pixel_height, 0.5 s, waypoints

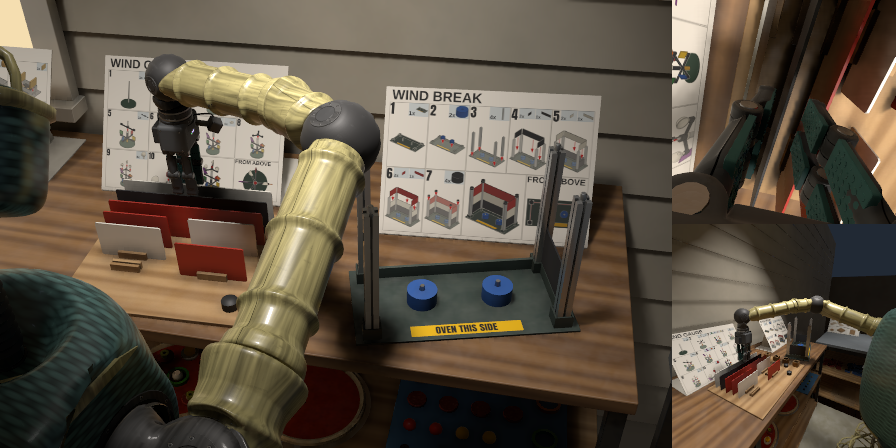R -332 912 1356, 0 100 0, -19 0 -98, 26. Base. Camera 1040, -2 61 80, 100 3 0

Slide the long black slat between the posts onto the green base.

R188187109500500500495 B500500500
